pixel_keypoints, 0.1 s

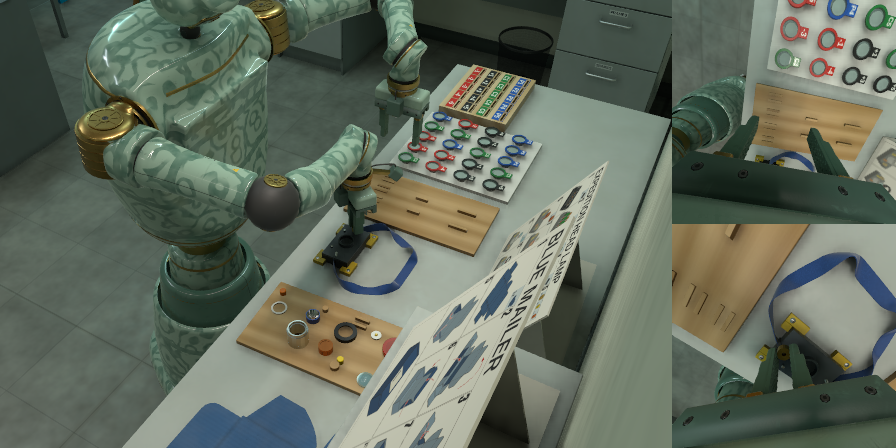R 43 2 1479, 2 74 68, 38 62 -69, 17. L 145 -201 1535, 1 73 68, 86 33 -38, 68. Base. Camera 1049, -2 -73 -68

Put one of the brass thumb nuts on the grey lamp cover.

R519437500519494499518507502 L565298500 B500500500
